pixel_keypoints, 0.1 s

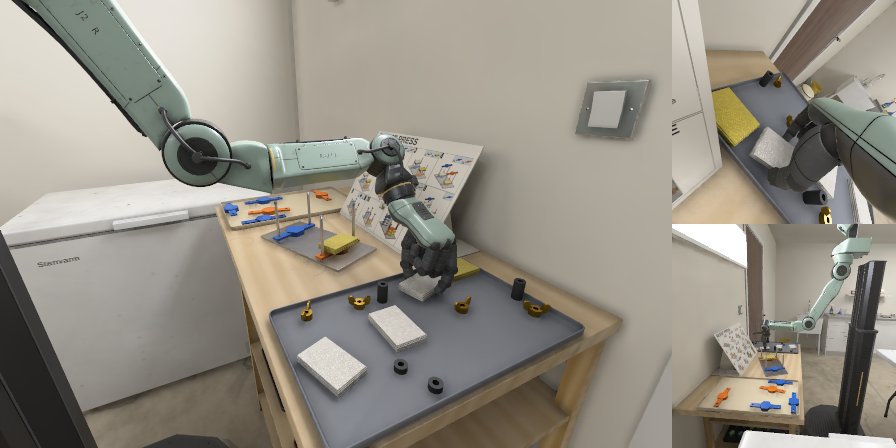R 176 111 640, -6 95 31, 65 27 -71, 32, tips 19 21 149, 20 92 150, 8 53 78, -13 50 70. Base. Camera 373, -2 -93 -37

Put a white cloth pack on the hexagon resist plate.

R592469490575552480592561500t502524495i503476495m500500499r500501498 B500500500
